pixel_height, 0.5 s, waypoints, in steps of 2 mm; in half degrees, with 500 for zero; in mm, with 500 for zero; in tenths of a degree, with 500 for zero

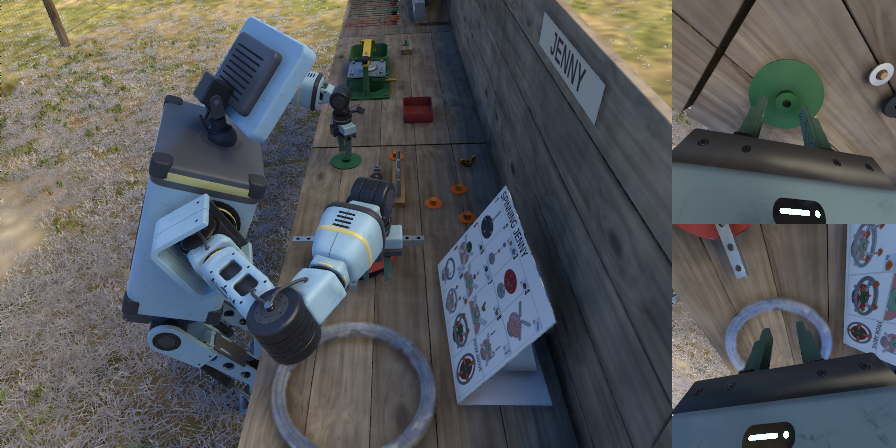R 26 765 778, 0 100 0, 100 0 -8, 34. L -42 920 1586, 0 100 -1, 43 0 -90, 46. Base. Camera 1811, -5 62 78, 100 8 0

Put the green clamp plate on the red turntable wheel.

R376274523501500500500 L345153440501500500500 B500500500
